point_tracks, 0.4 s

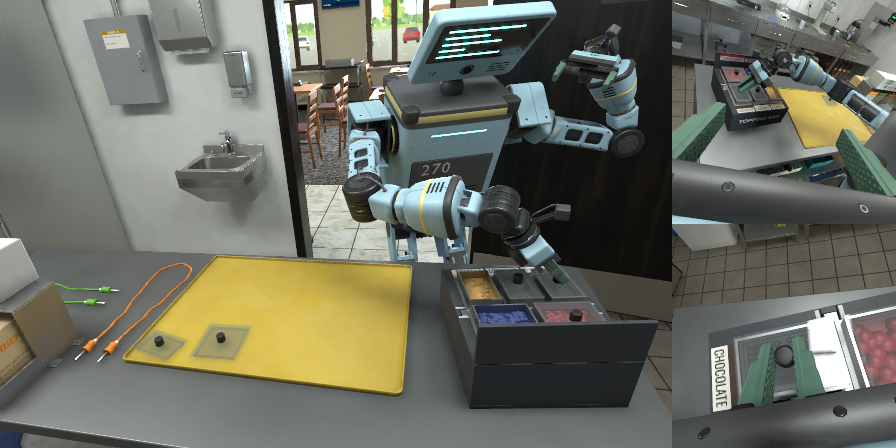R 466 104 820, 72 64 28, -5 44 -90, 18. L 646 -379 1039, -60 63 -49, -79 -39 48, 110. Base. Camera 653, -7 -89 -44
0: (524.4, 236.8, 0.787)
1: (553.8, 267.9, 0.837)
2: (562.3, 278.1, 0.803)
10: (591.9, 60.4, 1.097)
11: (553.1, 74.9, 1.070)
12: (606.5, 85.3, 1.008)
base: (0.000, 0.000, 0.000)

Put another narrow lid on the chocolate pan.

0: (524.3, 236.9, 0.787)
1: (552.0, 266.0, 0.845)
2: (564.1, 280.5, 0.796)
10: (591.9, 60.5, 1.097)
11: (553.2, 75.0, 1.070)
12: (606.5, 85.3, 1.008)
